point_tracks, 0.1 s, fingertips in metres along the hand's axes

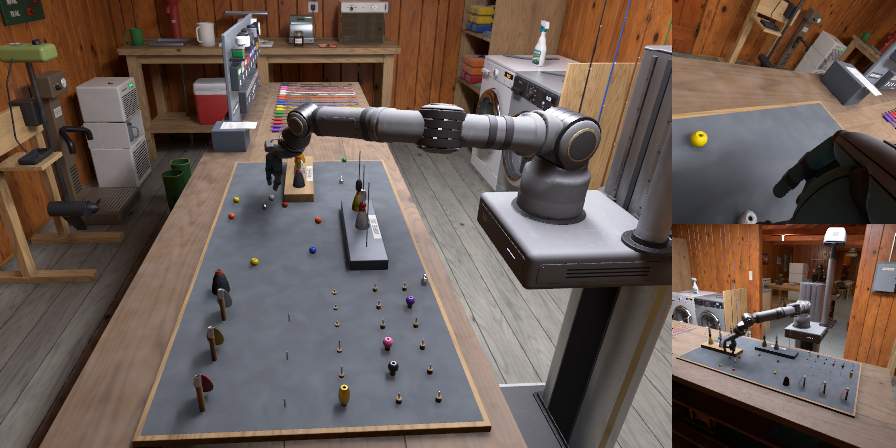R -160 -102 1221, -16 91 38, -48 -41 78, 14, tips 13 21 105, 13 58 106, 5 37 62. Base. Camera 535, 0 -89 -46
0: (277.1, 136.1, 1.176)
1: (274.3, 184.8, 1.208)
2: (269.3, 180.3, 1.234)
3 thumb: (0.013, 0.021, 0.105)
4 index: (0.013, 0.058, 0.106)
5 middle: (0.005, 0.037, 0.062)
base: (0.000, 0.000, 0.000)

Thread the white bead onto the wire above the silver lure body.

0: (277.0, 137.3, 1.177)
1: (274.2, 186.0, 1.209)
2: (269.2, 181.4, 1.236)
3 thumb: (0.013, 0.020, 0.105)
4 index: (0.012, 0.059, 0.106)
